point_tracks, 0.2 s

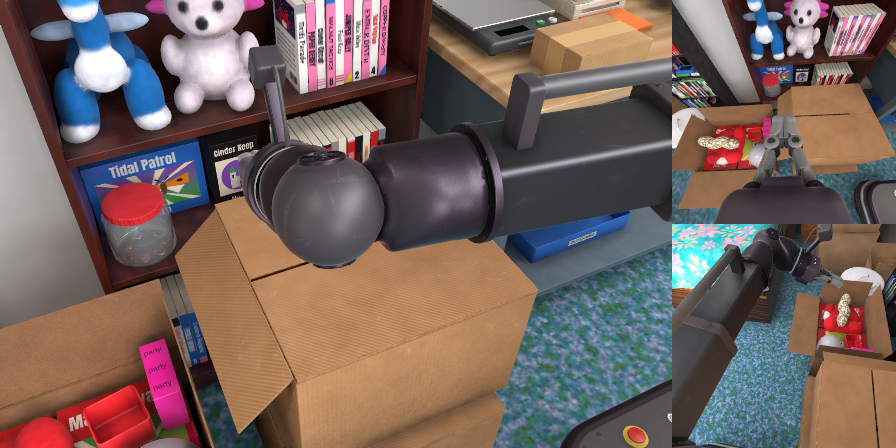R -78 -59 578, -37 -25 89, 91 -28 30, 0. Camera 1403, -1 -74 -67
0: (291.8, 186.0, 0.470)
1: (242.1, 163.4, 0.575)
2: (262.4, 158.1, 0.581)

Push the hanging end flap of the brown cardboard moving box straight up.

0: (292.5, 193.3, 0.475)
1: (243.1, 169.5, 0.579)
2: (263.1, 164.2, 0.585)
